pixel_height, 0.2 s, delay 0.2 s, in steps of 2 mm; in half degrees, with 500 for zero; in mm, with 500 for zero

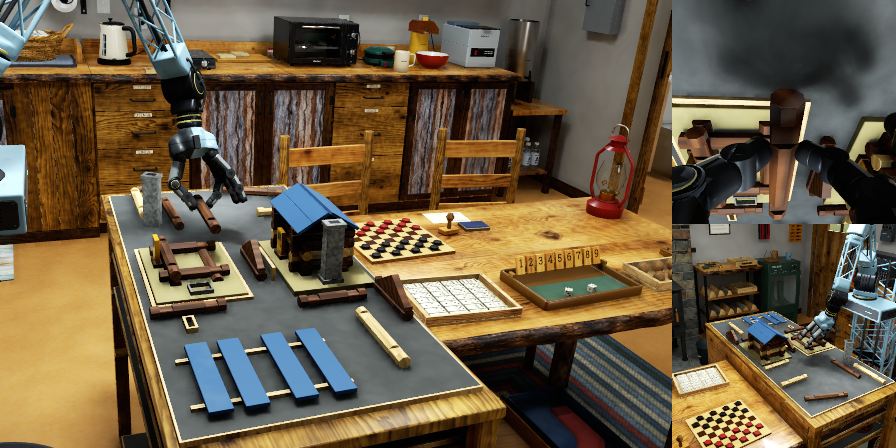R -288 580 1618, 21 93 -31, 92 -7 39, 18, tips 0 -22 175, 30 93 177, 0 19 178, -30 93 177. Camera 1564, 2 36 93, 100 -7 0

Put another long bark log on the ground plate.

R204223479499502500485t500519492i500500499m500471486r500500500
